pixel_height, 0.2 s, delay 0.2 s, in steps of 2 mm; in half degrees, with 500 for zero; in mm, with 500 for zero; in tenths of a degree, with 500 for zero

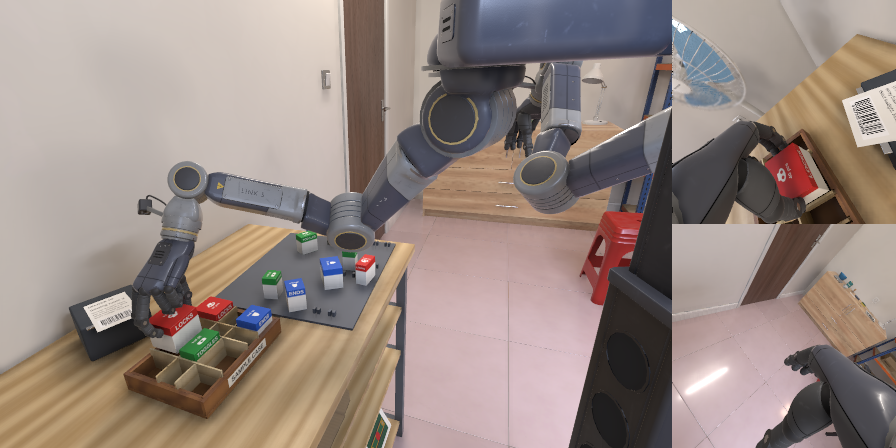R 463 201 972, 0 100 0, 2 0 100, 96, tips 15 -12 123, 21 106 124, 4 106 125, -13 107 122, -28 104 102. L -310 378 550, 6 100 4, 40 -6 92, 59, tips 15 -7 125, 24 -81 125, 6 -81 125, -10 -43 56, -22 -42 51. Base. Camera 1259, -2 37 93, 100 5 0

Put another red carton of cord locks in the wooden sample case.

R518148529500500500500 L171320437499501500485t500491500i500504500m500505499r500501500l500500500 B500500500
